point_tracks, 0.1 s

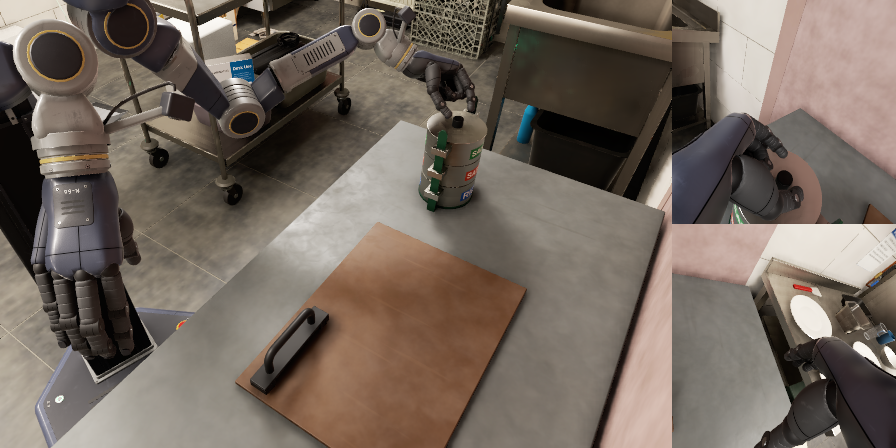R -221 77 531, 1 72 70, 17 69 -71, 96, tips 15 -12 123, 21 106 124, 4 106 125, -13 107 122, -28 104 102. L 241 -228 991, 36 93 -9, -90 31 -31, 23, tips 15 -20 124, 15 -73 125, 7 -43 74, -10 -40 65, -21 -39 57. Base. Camera 738, -1 -72 -70
0: (85.1, 212.6, 0.447)
1: (131.7, 255.7, 0.572)
2: (117.5, 343.2, 0.489)
3: (0.015, -0.012, 0.123)
4: (0.021, 0.106, 0.124)
5: (0.004, 0.106, 0.125)
6: (-0.013, 0.107, 0.122)
7: (-0.028, 0.104, 0.102)
10: (434.9, 52.4, 1.002)
11: (448.7, 109.9, 0.985)
12: (466.7, 104.6, 0.998)
13: (0.015, -0.020, 0.124)
14: (0.015, -0.073, 0.125)
15: (0.007, -0.043, 0.074)
16: (-0.010, -0.040, 0.065)
17: (-0.021, -0.039, 0.057)
base: (0.000, 0.000, 0.000)

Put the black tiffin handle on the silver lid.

0: (84.7, 212.7, 0.447)
1: (131.4, 255.7, 0.571)
2: (117.2, 343.2, 0.489)
10: (429.2, 41.6, 0.964)
11: (442.8, 101.5, 0.948)
12: (462.4, 95.6, 0.958)
13: (0.016, -0.020, 0.124)
15: (0.007, -0.044, 0.074)
17: (-0.021, -0.039, 0.058)
